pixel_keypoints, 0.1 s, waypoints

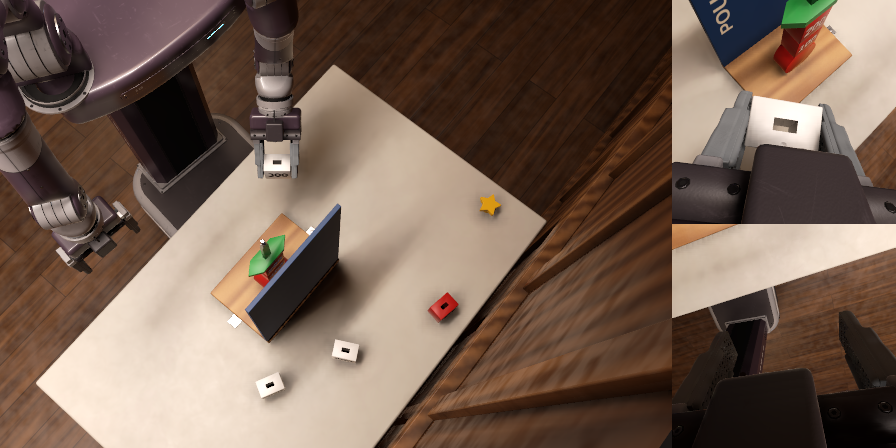R -391 36 1167, -1 29 96, -72 66 -21, 94. L -115 -106 1347, -1 88 48, -100 0 -1, 56. Base. Camera 1487, 1 -30 -96

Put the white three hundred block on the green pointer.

R249498500299497500246563500 L433339483422429483457424484
